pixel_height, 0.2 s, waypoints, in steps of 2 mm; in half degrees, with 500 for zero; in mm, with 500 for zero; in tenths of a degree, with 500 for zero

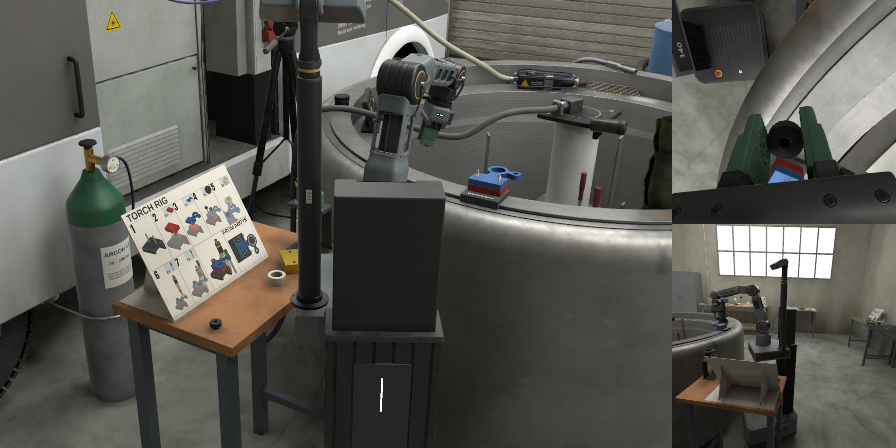R 259 747 2122, -27 96 -3, -8 1 100, 29. Base. Camera 1949, 1 43 90, 100 -1 0

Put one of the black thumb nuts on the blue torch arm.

R446140600499483502471 B500500500
